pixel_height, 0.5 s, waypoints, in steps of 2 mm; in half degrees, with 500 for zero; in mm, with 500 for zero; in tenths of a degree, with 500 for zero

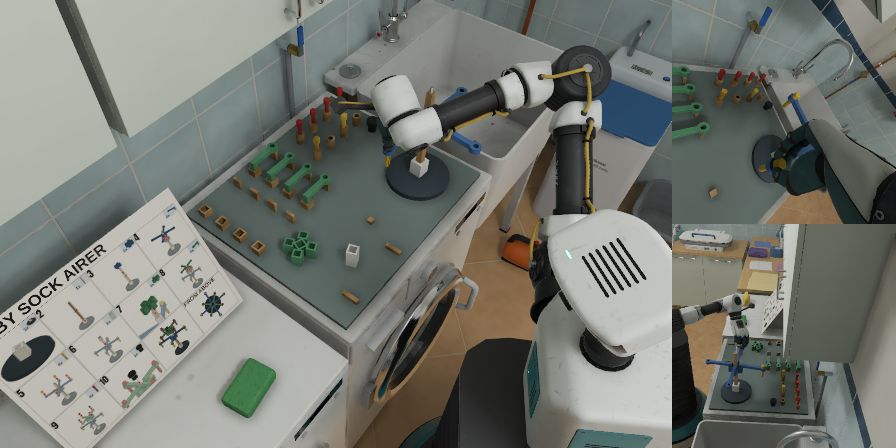R 112 828 869, 9 100 -2, 9 1 100, 9, tips 16 33 124, 24 58 125, 6 57 125, -10 43 55, -22 42 51. Base. Camera 1901, 0 79 62, 100 0 0

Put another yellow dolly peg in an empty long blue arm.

R388140537500500500505t500496500i500503500m500504500r500500500l501500500 B500500500
